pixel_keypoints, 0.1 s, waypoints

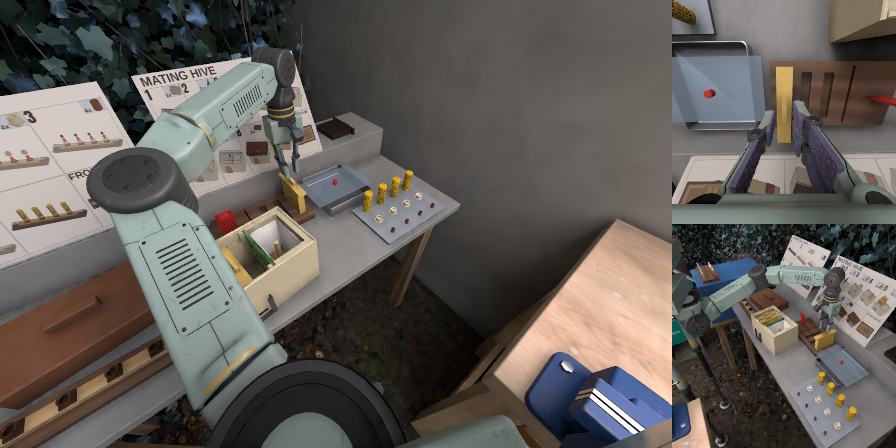R -130 -158 686, 0 69 73, -82 42 -40, 22. Base. Camera 548, 0 -69 -73

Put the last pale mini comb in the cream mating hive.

R449370536461425530449432531 B500500500
